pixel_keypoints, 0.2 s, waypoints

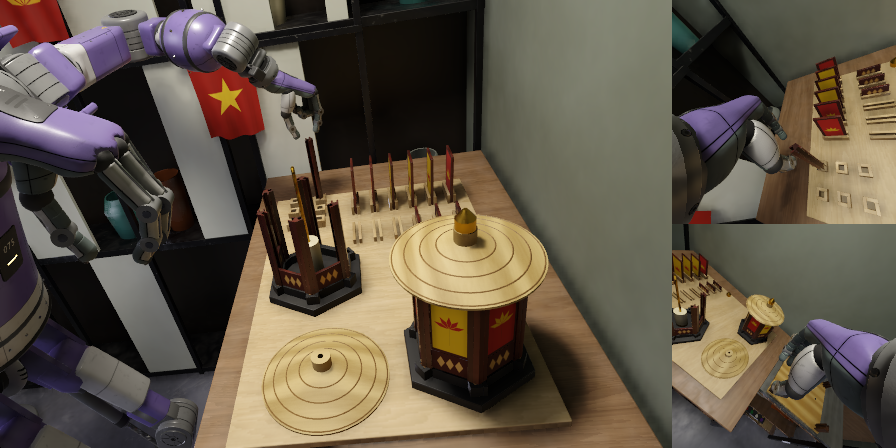R -179 13 380, 14 83 54, 98 -21 7, 34, tips 15 22 124, 21 72 125, 4 71 125, -12 72 122. L -65 -204 1013, 14 83 54, -85 38 -36, 18, tips 15 -23 125, 15 -70 126, 6 -43 74, -10 -40 66. Base. Camera 564, -15 -83 -54

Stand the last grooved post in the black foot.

R210306500244533500317510500t500500500m500500500r500500500 L459277501464363503476356500t500501500i500500500m500500500r500500499 B500500500
